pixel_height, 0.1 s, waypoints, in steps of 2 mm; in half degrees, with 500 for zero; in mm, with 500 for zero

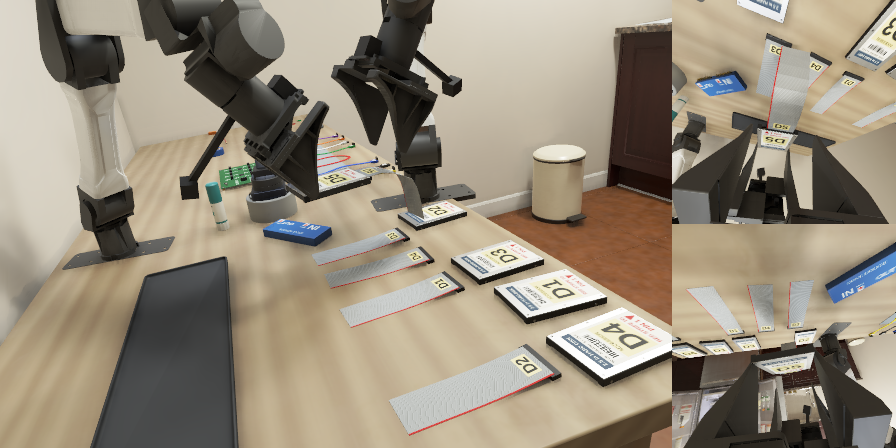R -76 181 573, 57 77 29, -44 -1 90, 69. L 55 152 634, -47 85 -24, 45 0 -89, 75. Camera 1104, -6 39 92, 99 15 0

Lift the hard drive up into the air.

R299185461500500500490 L383143475500501501500
